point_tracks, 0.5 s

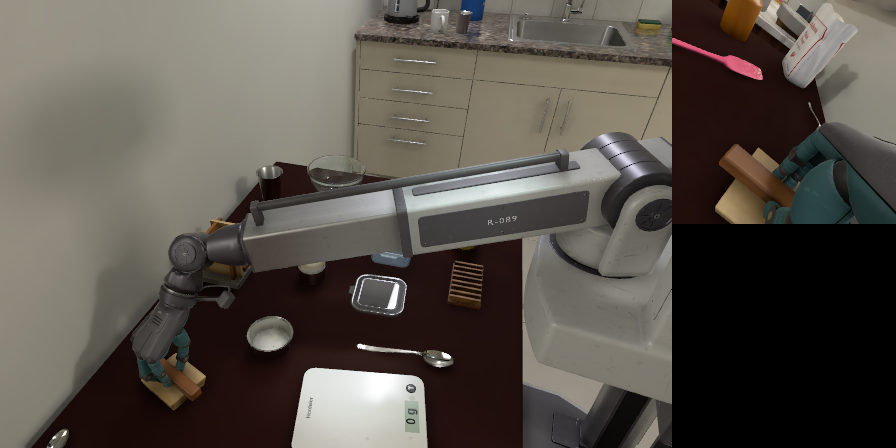R -298 269 875, 0 82 58, -59 47 -66, 18, tips 15 29 122, 24 63 123, 7 62 123, -9 31 75, -18 31 67. Base. Camera 768, 0 -81 -58
0: (155.0, 326.1, 0.806)
1: (177.9, 365.3, 0.888)
2: (160.8, 379.4, 0.863)
3: (0.015, 0.029, 0.122)
4: (0.024, 0.063, 0.123)
5: (0.007, 0.062, 0.123)
6: (-0.009, 0.031, 0.075)
7: (-0.018, 0.031, 0.067)
base: (0.000, 0.000, 0.000)

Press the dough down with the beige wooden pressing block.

0: (158.7, 289.3, 0.815)
1: (178.3, 334.4, 0.891)
2: (167.1, 341.3, 0.878)
3: (0.016, 0.042, 0.118)
4: (0.022, 0.056, 0.122)
5: (0.006, 0.054, 0.120)
6: (-0.009, 0.029, 0.068)
7: (-0.016, 0.030, 0.060)
